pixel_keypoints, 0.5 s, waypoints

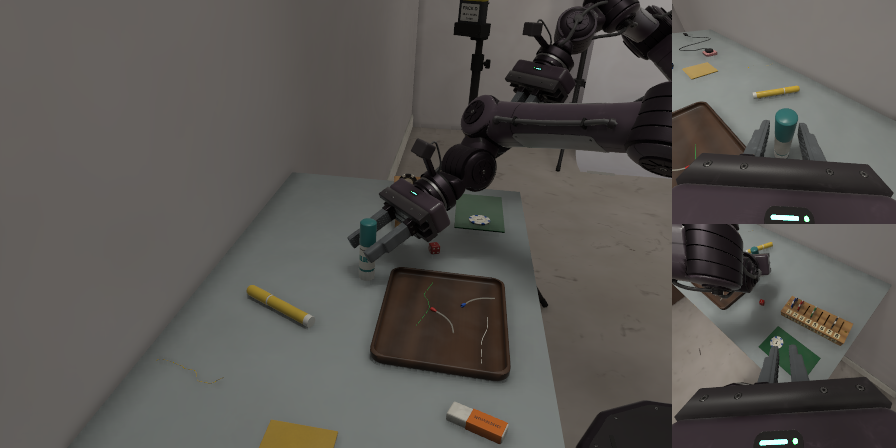R 318 -182 1029, -57 82 1, -53 -38 76, 14. L 44 33 846, -79 59 -17, -46 -40 79, 40. Camera 462, 0 -90 -44

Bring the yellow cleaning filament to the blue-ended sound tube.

R709270501678354501664347501 L607438448533498447555522444
